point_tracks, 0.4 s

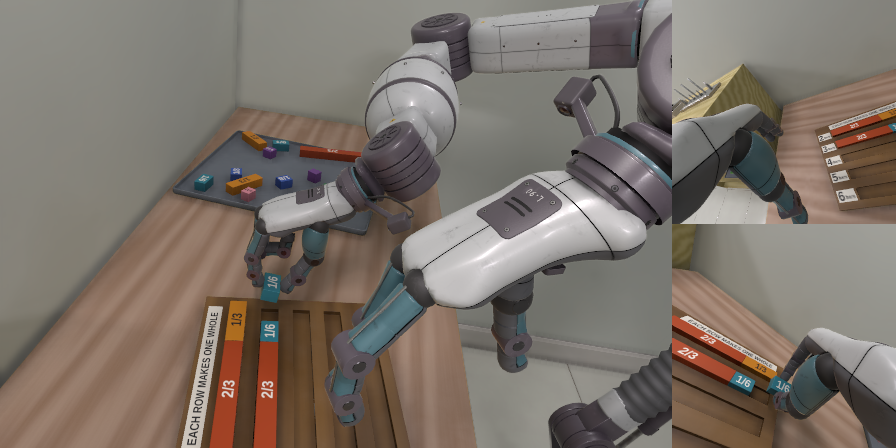R -92 80 757, -31 81 49, -95 -25 -19, 10, tips 22 37 153, 24 78 155, 9 56 79. L 74 108 386, -13 85 52, 94 -6 33, 119, tips 22 14 152, 30 -130 154, 6 -130 154. Base. Camera 543, 13 -85 -51
0: (294.8, 209.7, 0.699)
1: (282.0, 279.7, 0.760)
2: (262.4, 275.0, 0.755)
3: (0.022, 0.037, 0.153)
4: (0.024, 0.078, 0.155)
5: (0.009, 0.056, 0.079)
10: (476.4, 232.5, 0.324)
11: (510.4, 353.0, 0.409)
12: (346.8, 382.5, 0.363)
13: (0.022, 0.014, 0.152)
14: (0.030, -0.130, 0.154)
15: (0.006, -0.130, 0.154)
base: (0.000, 0.000, 0.000)

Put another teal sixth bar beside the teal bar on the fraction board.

0: (297.1, 222.6, 0.689)
1: (279.4, 292.2, 0.748)
2: (266.0, 289.2, 0.744)
3: (0.022, 0.040, 0.152)
4: (0.024, 0.074, 0.154)
5: (0.009, 0.055, 0.083)
10: (477.1, 232.5, 0.324)
11: (510.9, 352.9, 0.410)
12: (347.4, 382.3, 0.363)
